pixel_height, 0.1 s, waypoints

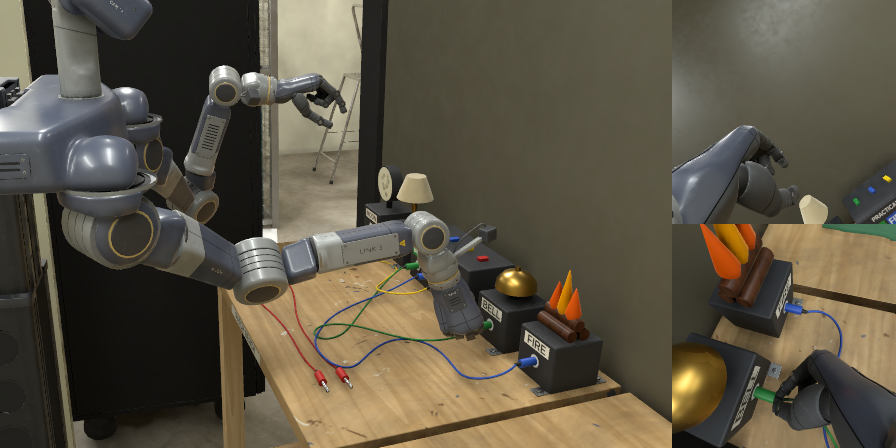R 271 635 1230, 29 72 64, 29 57 -77, 0, tips 15 38 125, 17 54 126, 7 45 63, -10 43 56, -22 42 51. L 2 290 1526, 70 70 15, -68 72 -14, 14, tips 15 -26 125, 15 -68 126, 6 -43 74, -10 -40 66, -21 -39 60. Base. Camera 676, 1 33 94, 100 -2 0

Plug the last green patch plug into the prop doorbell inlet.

R472326043500500500501t501514495i502483494m500499500r500500500l501499501 L333114387500499500501t500500500i500500499m500500500r500500500l500500499 B500500500
